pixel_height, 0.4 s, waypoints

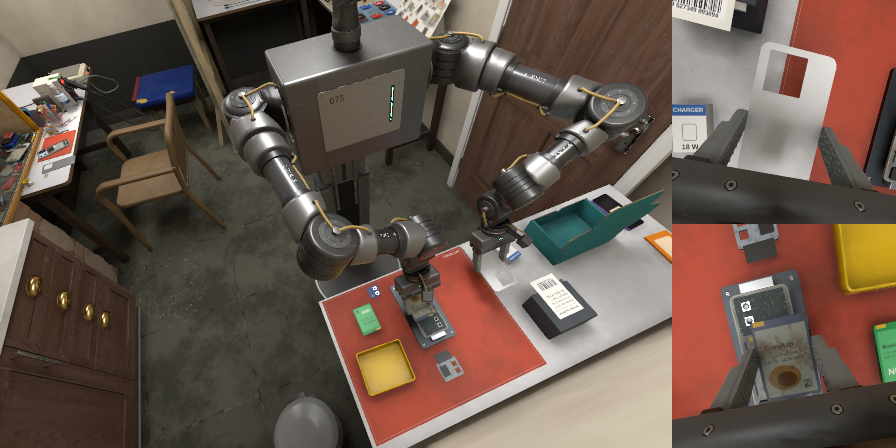R 155 866 323, 11 95 -30, -93 0 -36, 57. L 371 836 432, 11 95 -30, -93 0 -36, 75. Base. Camera 940, -7 81 58, 100 9 0

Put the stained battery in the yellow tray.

R387359069499506500489 L489261104500500500489 B500500500
